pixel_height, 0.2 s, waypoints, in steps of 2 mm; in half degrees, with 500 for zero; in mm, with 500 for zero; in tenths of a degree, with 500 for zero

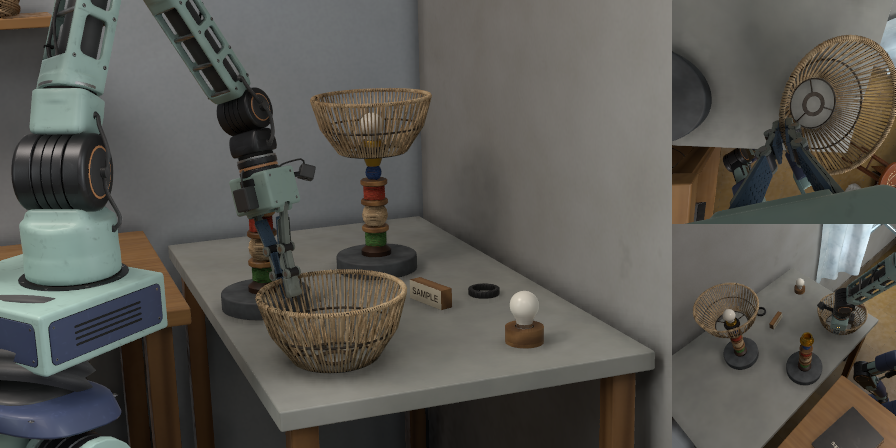R -99 512 1691, 20 96 -21, 68 -29 -68, 6. Base. Camera 1350, -1 24 97, 100 4 0

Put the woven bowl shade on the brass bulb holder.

R285266433501502500494 B500500500
